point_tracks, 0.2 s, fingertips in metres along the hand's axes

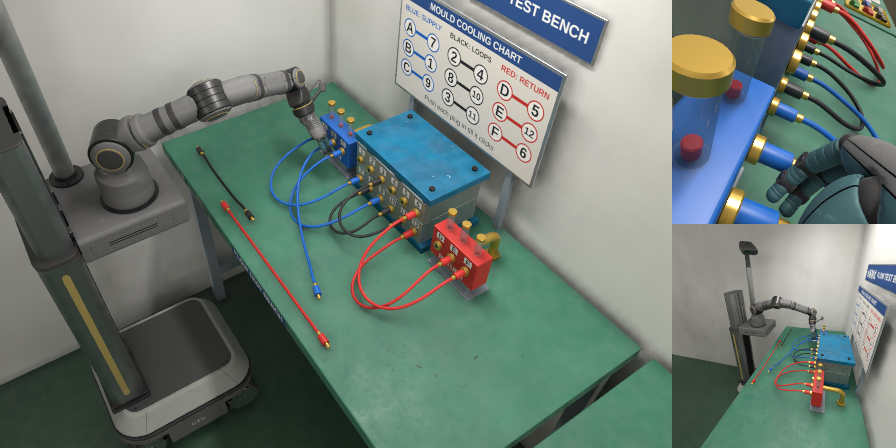R -35 -235 1747, 23 45 86, 34 79 -50, 27, tips 12 19 105, 19 60 106, 5 59 105. Base. Camera 1190, 0 -69 -72
0: (312.8, 119.2, 1.644)
1: (320.7, 137.8, 1.759)
2: (326.0, 149.5, 1.735)
3 thumb: (0.012, 0.019, 0.105)
4 index: (0.019, 0.060, 0.106)
5 middle: (0.005, 0.059, 0.105)
base: (0.000, 0.000, 0.000)

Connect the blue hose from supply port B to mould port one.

0: (308.6, 111.5, 1.613)
1: (317.0, 130.9, 1.728)
2: (322.3, 142.8, 1.704)
3 thumb: (0.013, 0.019, 0.105)
